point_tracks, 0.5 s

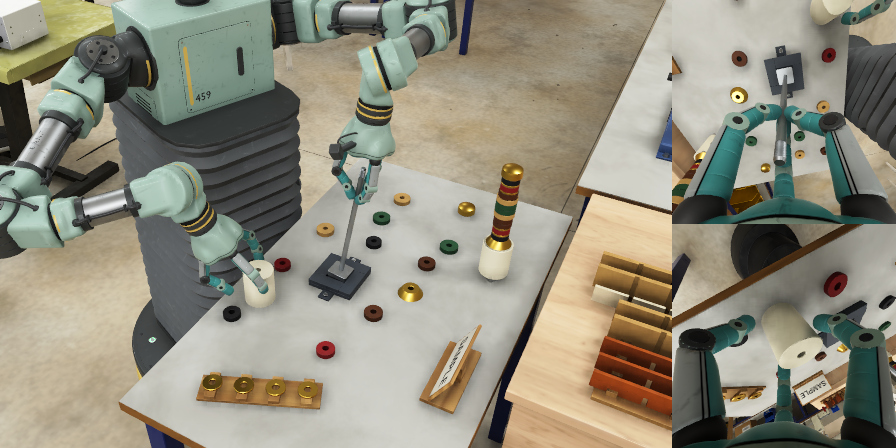R -160 99 1242, 44 66 61, 88 -45 -15, 74, tips 0 -45 147, 39 22 147, -39 23 147. L 38 -55 1201, -15 81 56, -98 -21 4, 4, tips 0 9 146, 10 -6 146, -8 -5 146. Base. Camera 888, 1 -79 -61
0: (211.8, 234.4, 1.169)
1: (226.1, 287.9, 1.249)
2: (270.1, 265.5, 1.235)
3: (0.000, -0.045, 0.147)
4: (0.039, 0.022, 0.147)
5: (-0.039, 0.023, 0.147)
10: (368.5, 132.6, 1.134)
11: (350.0, 191.0, 1.202)
12: (362.9, 193.8, 1.201)
13: (0.000, 0.009, 0.146)
14: (0.010, -0.006, 0.146)
15: (-0.008, -0.005, 0.146)
base: (0.000, 0.000, 0.000)

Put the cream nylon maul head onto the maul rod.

0: (211.6, 234.3, 1.169)
1: (225.8, 288.0, 1.249)
2: (270.0, 265.5, 1.234)
4: (0.040, 0.023, 0.147)
10: (339.2, 136.2, 1.128)
11: (331.5, 194.5, 1.202)
12: (345.6, 195.8, 1.199)
13: (0.002, -0.006, 0.137)
14: (-0.012, 0.007, 0.131)
15: (0.012, 0.003, 0.134)
